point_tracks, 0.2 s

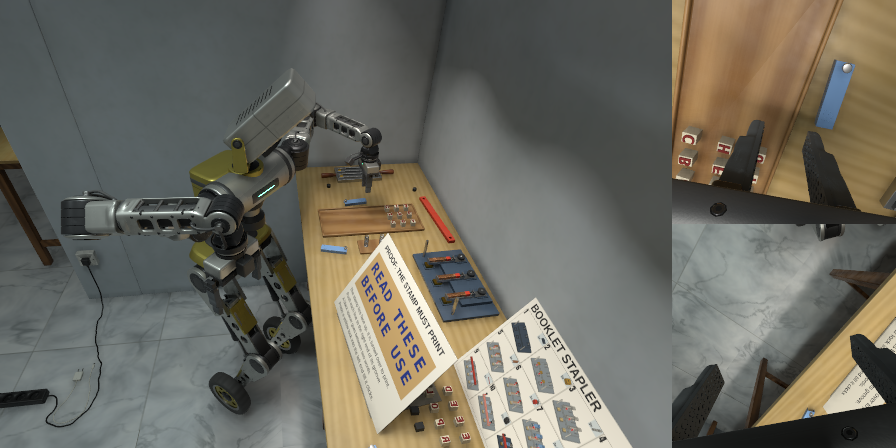R -214 145 897, -4 78 63, 53 -51 67, 110. L 118 -146 1604, -3 78 62, -24 -61 75, 35. Base. Camera 1009, 4 -78 -63
0: (230.1, 248.8, 0.822)
1: (215.2, 308.9, 0.854)
2: (256.7, 271.7, 0.941)
10: (367.9, 158.5, 1.529)
11: (363.3, 181.8, 1.624)
12: (367.5, 189.4, 1.583)
base: (0.000, 0.000, 0.000)

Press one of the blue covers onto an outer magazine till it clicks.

0: (230.2, 248.8, 0.822)
1: (215.3, 308.9, 0.854)
2: (256.7, 271.8, 0.941)
10: (361.1, 156.8, 1.554)
11: (356.8, 179.7, 1.650)
12: (360.9, 187.2, 1.609)
